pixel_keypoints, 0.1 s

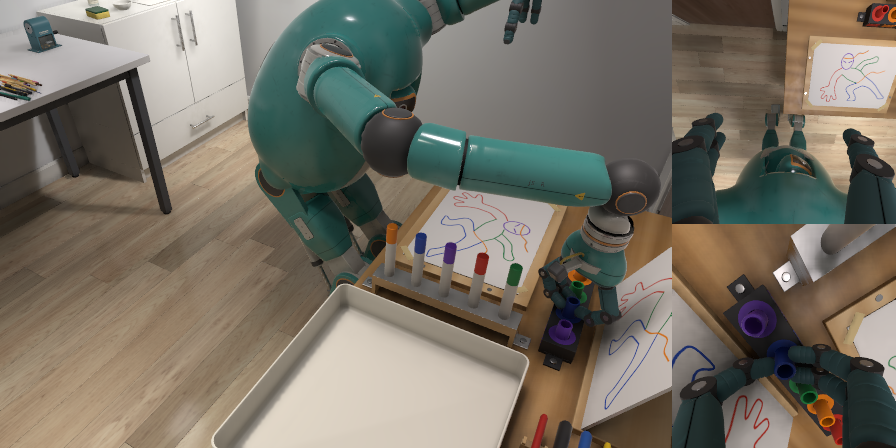R 362 132 791, 0 76 65, -49 -57 66, 11, tips 0 -16 129, 12 12 130, -12 12 130. L 357 -386 997, 1 80 60, -51 52 -68, 126, tips 0 75 145, 12 -74 147, -12 -74 147. Base. Camera 1424, -1 -80 -60

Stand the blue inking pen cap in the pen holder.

R756547506736637510726624501t500503499i500496498m500497498 L695119500
